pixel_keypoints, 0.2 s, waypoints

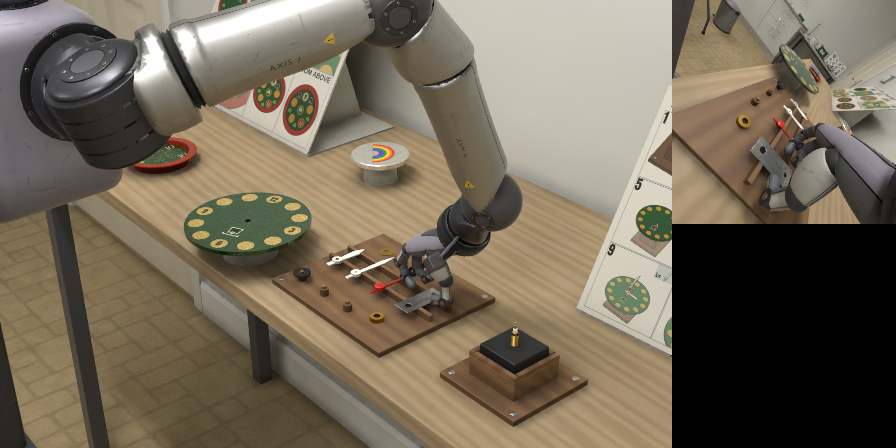R 112 93 1371, 2 87 49, -60 -38 70, 21, tips 14 16 91, 14 62 91, 5 37 62, -8 34 56. Base. Camera 747, -4 -88 -47

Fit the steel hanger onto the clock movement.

R589491502598624500575601503t500500500i500500500m500500500r500500500 B500500500
